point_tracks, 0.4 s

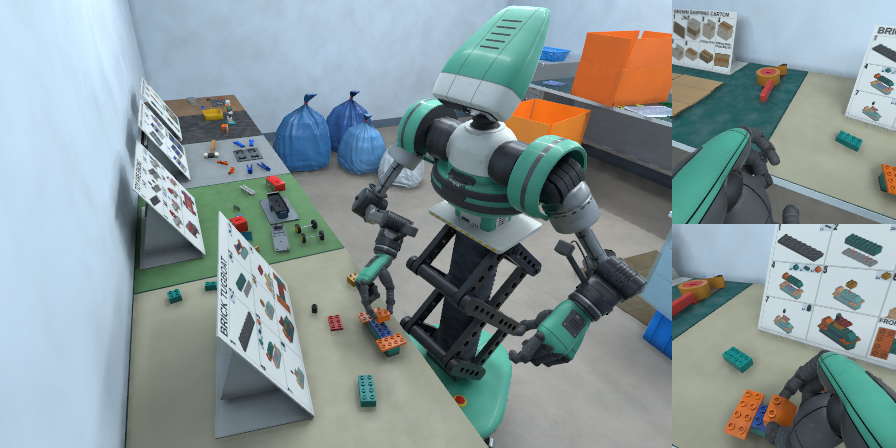R 107 208 974, 25 97 -7, -92 21 -34, 15, tips 16 26 124, 15 66 125, 7 45 63, -10 43 56, -22 42 51. L 336 231 782, -52 52 68, 53 -43 73, 30, tips 16 -16 107, 16 -78 107, 6 -43 74, -10 -40 66, -22 -39 59. Base. Camera 754, 0 -86 -51
0: (367.2, 261.4, 0.982)
1: (386.3, 308.5, 0.979)
2: (373.5, 312.6, 0.968)
3: (0.016, 0.026, 0.124)
4: (0.015, 0.066, 0.125)
5: (0.007, 0.045, 0.063)
6: (-0.010, 0.043, 0.056)
7: (-0.022, 0.042, 0.051)
10: (567.5, 321.4, 0.700)
11: (513.6, 335.9, 0.800)
12: (508.1, 352.8, 0.763)
13: (0.016, -0.016, 0.107)
14: (0.016, -0.078, 0.107)
15: (0.006, -0.043, 0.074)
16: (-0.010, -0.040, 0.066)
17: (-0.022, -0.039, 0.059)
base: (0.000, 0.000, 0.000)

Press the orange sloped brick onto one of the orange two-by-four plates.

0: (369.3, 265.4, 0.973)
1: (385.8, 313.8, 0.969)
2: (378.2, 316.3, 0.962)
3: (0.019, 0.057, 0.112)
4: (0.021, 0.035, 0.112)
6: (-0.010, 0.042, 0.056)
7: (-0.021, 0.041, 0.051)
10: (567.5, 321.4, 0.700)
11: (513.6, 335.9, 0.800)
12: (508.0, 352.8, 0.763)
15: (0.006, -0.044, 0.073)
16: (-0.010, -0.040, 0.065)
17: (-0.021, -0.039, 0.059)
base: (0.000, 0.000, -0.001)
